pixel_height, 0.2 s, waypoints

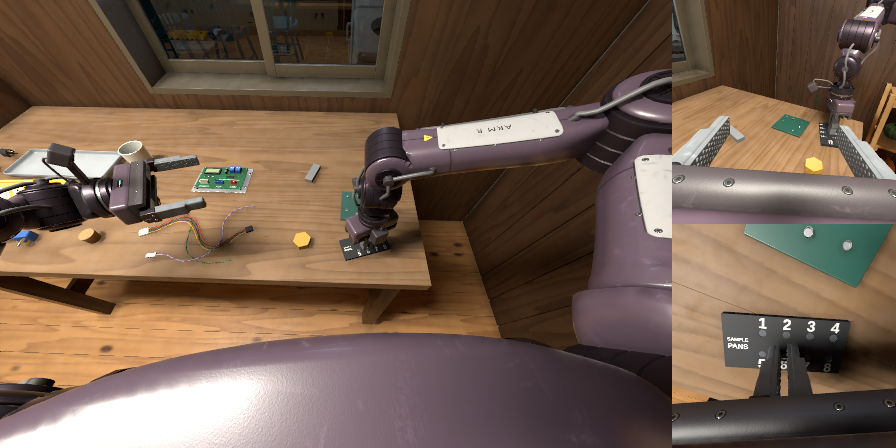R 81 519 280, 0 100 0, 91 0 42, 7. L -275 319 310, 91 11 40, 40 2 -92, 110. Camera 542, 0 84 55, 100 0 0

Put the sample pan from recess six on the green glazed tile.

R366239037501500501501 L193180224500500500500
